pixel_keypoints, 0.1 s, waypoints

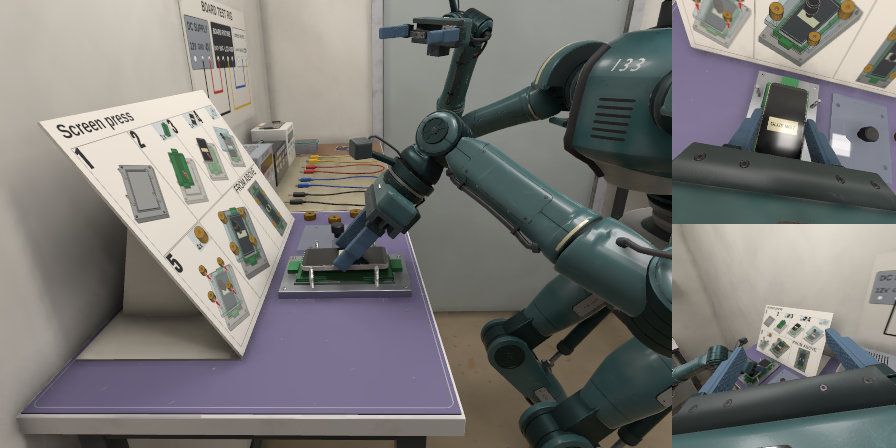R 134 -353 763, -78 33 -54, -63 -38 68, 110. L 13 40 597, -62 72 31, 4 -37 93, 58. Base. Camera 304, -4 -93 -37

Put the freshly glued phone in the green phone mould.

R610211500 L562457506508532501507564512 B500500500
